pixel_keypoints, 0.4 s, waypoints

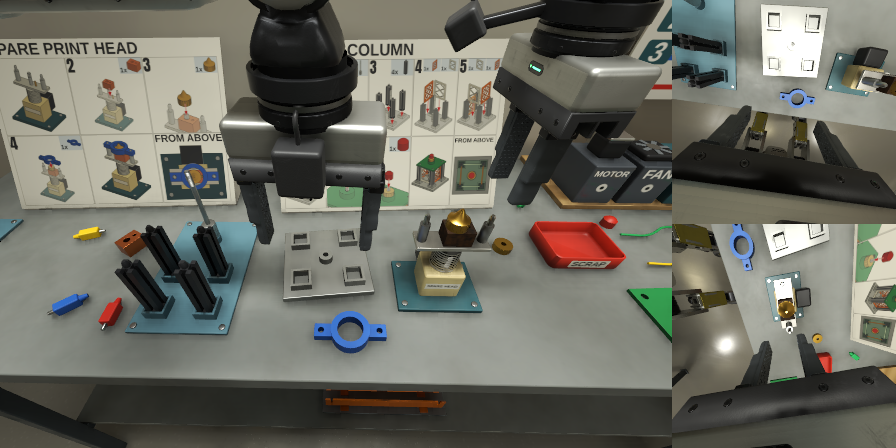R 183 -46 306, 1 73 68, -5 -68 73, 36. L -21 8 288, 0 72 69, 100 6 -7, 88. Base. Head 7 43. Camera 384, 0 -73 -69

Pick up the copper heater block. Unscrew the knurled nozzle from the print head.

R680275586645473568625428560 L344267590423460557351445573 E498499
